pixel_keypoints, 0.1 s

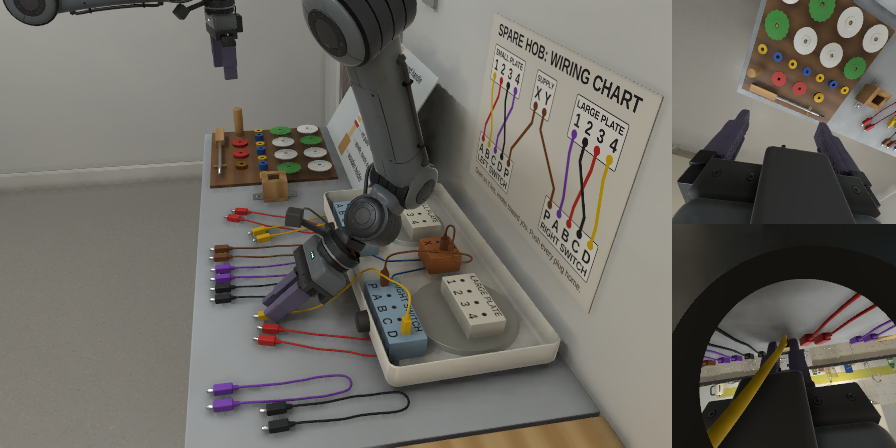R -96 130 851, -73 65 24, 20 53 -82, 17. L -257 -362 1258, -1 84 54, 40 50 -77, 94. Base. Camera 589, 1 -84 -54

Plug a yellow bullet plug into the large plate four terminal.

R498536494 B500500500
